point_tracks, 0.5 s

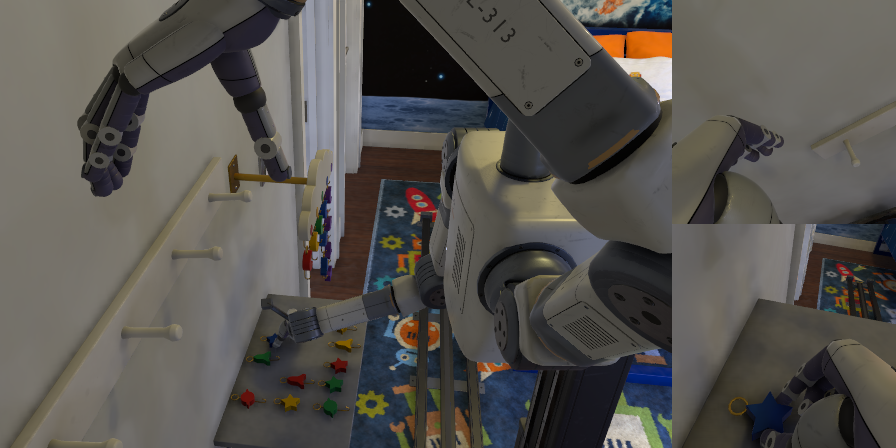R -149 299 1591, -48 67 57, 25 -52 82, 11, tips 15 28 125, 15 64 126, 6 43 74, -10 40 66, -21 39 59. L -101 -42 440, 0 84 54, 100 0 0, 96, tips 15 12 123, 21 -106 124, 4 -106 125, -13 -107 122, -28 -104 102. Base. Camera 1120, 0 -85 -53
0: (298.5, 310.7, 1.522)
1: (275.9, 341.5, 1.578)
2: (279.8, 333.5, 1.603)
3: (0.015, 0.028, 0.125)
4: (0.015, 0.064, 0.126)
5: (0.006, 0.043, 0.074)
6: (-0.010, 0.040, 0.066)
7: (-0.021, 0.039, 0.059)
10: (172.1, -9.2, 0.376)
11: (276.0, 164.8, 0.440)
12: (116.0, 164.5, 0.441)
13: (0.015, 0.012, 0.123)
14: (0.021, -0.106, 0.124)
15: (0.004, -0.106, 0.125)
16: (-0.013, -0.107, 0.122)
17: (-0.028, -0.104, 0.102)
base: (0.000, 0.000, 0.000)

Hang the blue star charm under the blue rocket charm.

0: (311.8, 303.4, 1.509)
1: (286.1, 331.5, 1.567)
2: (288.5, 326.4, 1.583)
3: (0.016, 0.041, 0.121)
4: (0.017, 0.053, 0.122)
5: (0.006, 0.043, 0.069)
6: (-0.010, 0.040, 0.061)
7: (-0.020, 0.039, 0.056)
10: (172.5, -9.4, 0.376)
11: (276.4, 164.6, 0.440)
12: (116.4, 164.4, 0.441)
